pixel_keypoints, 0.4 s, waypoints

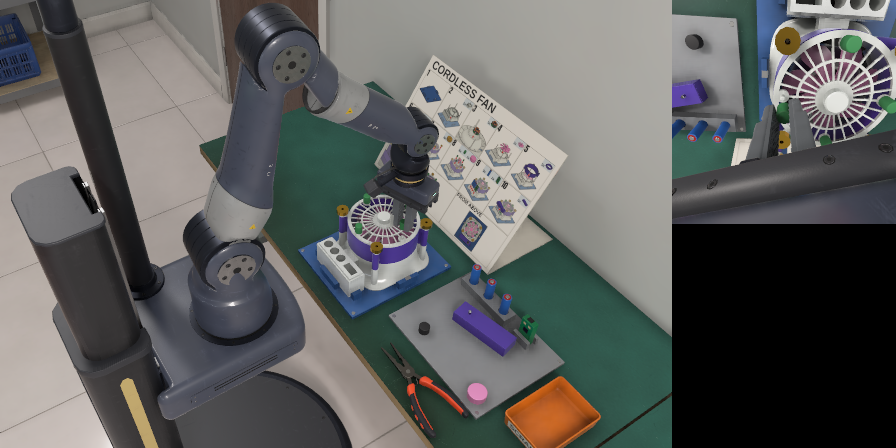R 132 -4 1361, -1 69 72, -79 -44 42, 14. Base. Camera 1128, 1 -70 -72

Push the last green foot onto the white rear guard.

R571441509570510511562503507 B500500500
